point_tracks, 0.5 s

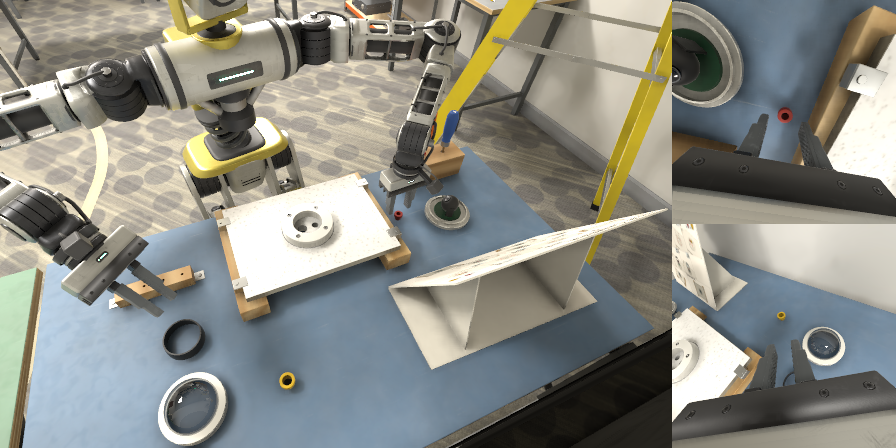R -276 123 553, 70 65 31, -39 70 -59, 21. L 161 -47 897, -1 64 77, -91 32 -28, 43. Base. Camera 705, 1 -64 -77
0: (91.4, 253.7, 0.517)
1: (169.1, 290.3, 0.565)
2: (151.4, 311.8, 0.541)
10: (405.4, 169.6, 0.804)
11: (387.0, 208.6, 0.888)
12: (408.0, 201.1, 0.906)
base: (0.000, 0.000, 0.000)

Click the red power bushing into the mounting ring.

0: (91.3, 253.7, 0.517)
1: (169.1, 290.3, 0.565)
2: (151.3, 311.8, 0.541)
10: (404.1, 174.8, 0.817)
11: (386.3, 213.1, 0.900)
12: (407.0, 205.5, 0.918)
